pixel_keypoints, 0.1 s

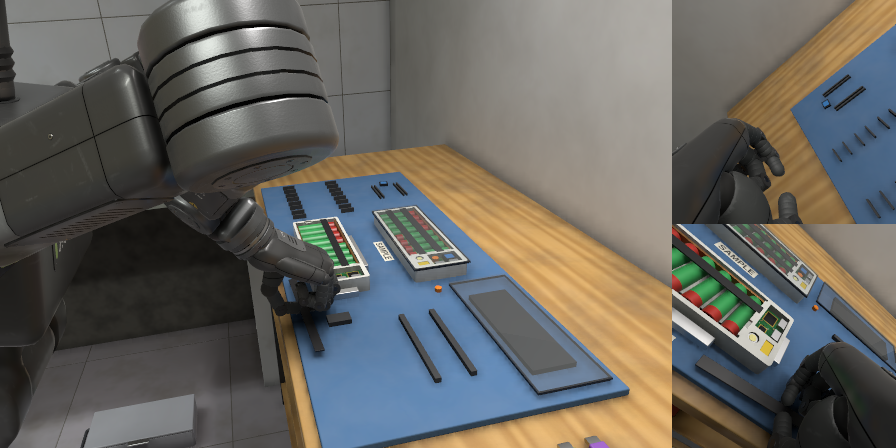R -41 122 695, 5 91 41, 97 -14 20, 1, tips 17 35 106, 18 58 108, 7 43 69, -10 41 61, -21 40 55. L -99 -236 1127, 5 91 41, -98 11 -14, 8, tips 17 -30 106, 18 -64 108, 7 -43 74, -9 -40 66, -22 -39 59. Base. Camera 407, -5 -91 -41

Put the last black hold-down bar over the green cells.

R461495492462618493474615492t500502499i500498499m500500500r500500500l501500500 L449253500449339500459337500t500500500i500501500m500500499r500500500l500500499 B500500500
